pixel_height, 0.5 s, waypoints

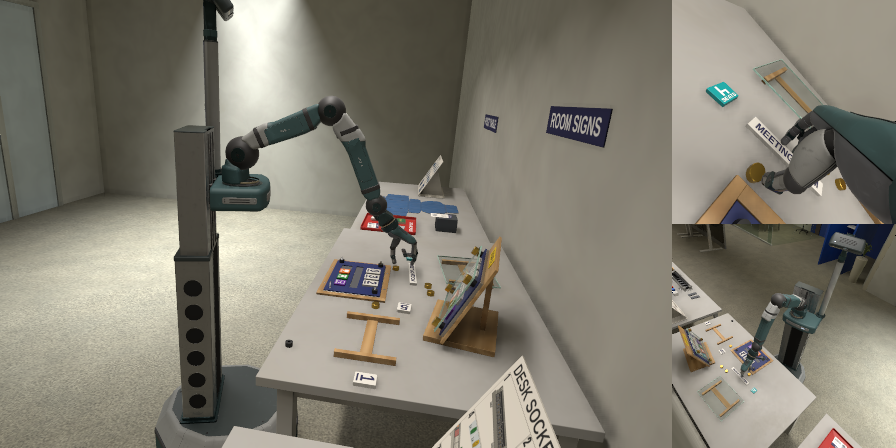R 276 566 1508, 1 100 -1, 100 -1 -6, 31, tips 15 15 124, 15 79 125, 7 43 74. Base. Camera 606, 1 28 96, 100 -5 0

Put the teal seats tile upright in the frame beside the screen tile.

R410250035512494501501t500500500i500500500m500500500
